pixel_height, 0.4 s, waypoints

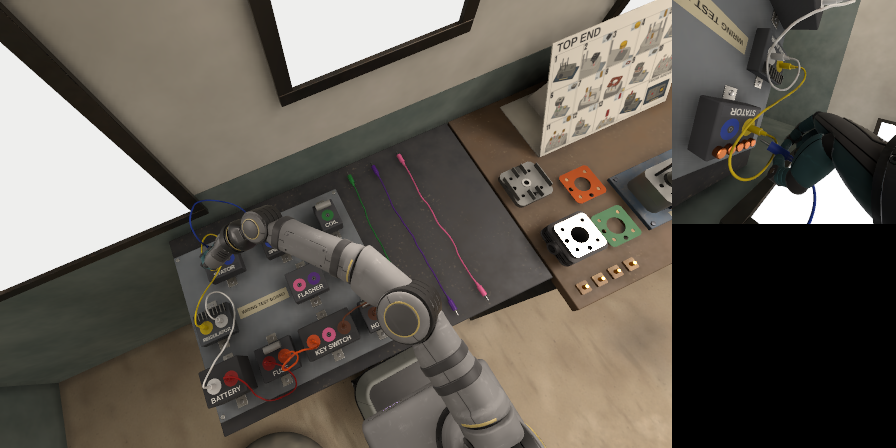R -342 776 245, -58 66 48, -56 11 -82, 2, tips 15 28 91, 15 48 91, 5 37 54. Base. Camera 901, -6 93 36, 100 6 0

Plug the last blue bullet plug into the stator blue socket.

R215250110507497524498t501505499i501496498m500500500
